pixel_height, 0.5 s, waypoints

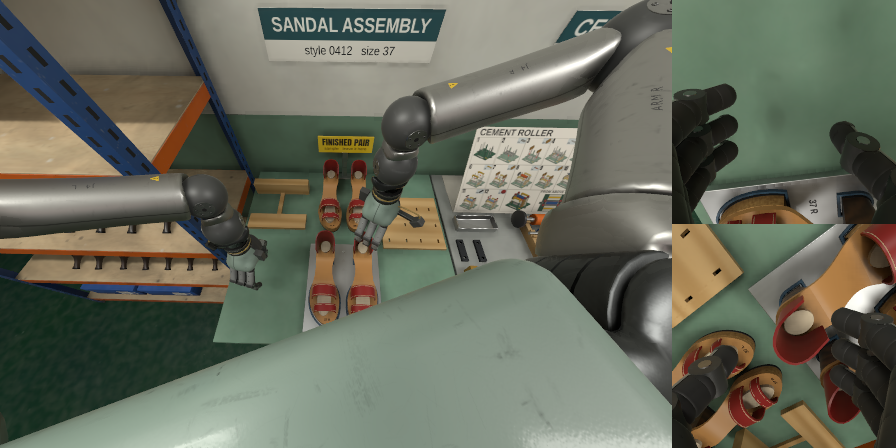R 106 517 303, 0 100 0, -53 0 -85, 66, tips 0 -43 145, 23 41 147, 0 42 147, -23 41 147. L -225 613 231, -1 100 0, 27 0 96, 65, tips 0 42 145, 23 -41 146, 0 -41 147, -23 -41 147. Base. Head -19 58. Camera 709, 0 85 53, 100 0 0

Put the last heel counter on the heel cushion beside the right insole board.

R407232162500479499499t500500500i500500500m500500500r500500500 L257267096500500500501t500501500i500500500m500500500 B500500500
